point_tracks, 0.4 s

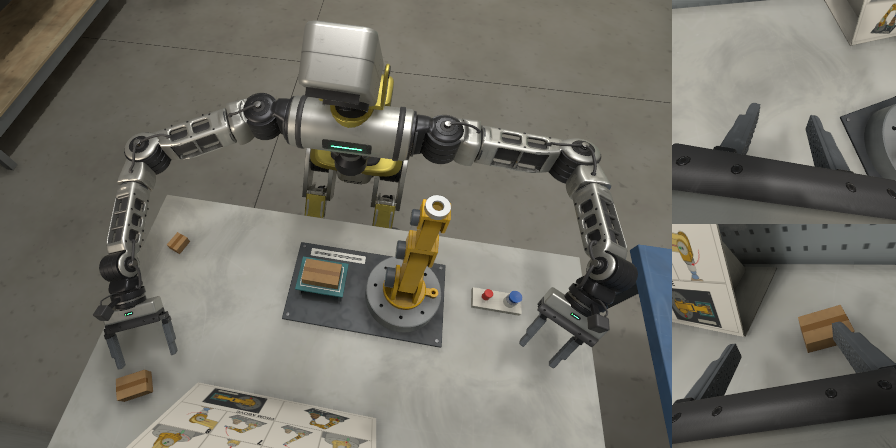R -423 294 865, 23 97 10, -97 24 -9, 106. L 417 259 790, -45 82 36, -76 -56 32, 54. Base. Camera 973, -1 -49 -87
0: (130.5, 303.7, 0.852)
1: (174.1, 346.9, 0.870)
2: (117.3, 362.1, 0.859)
10: (578.2, 306.0, 0.747)
11: (521.9, 337.6, 0.802)
12: (555.8, 361.8, 0.778)
base: (0.000, 0.000, 0.000)

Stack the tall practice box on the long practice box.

0: (105.0, 316.4, 0.856)
1: (150.2, 358.1, 0.869)
2: (92.2, 377.3, 0.851)
10: (578.2, 306.1, 0.748)
11: (521.9, 337.6, 0.803)
12: (555.7, 361.8, 0.779)
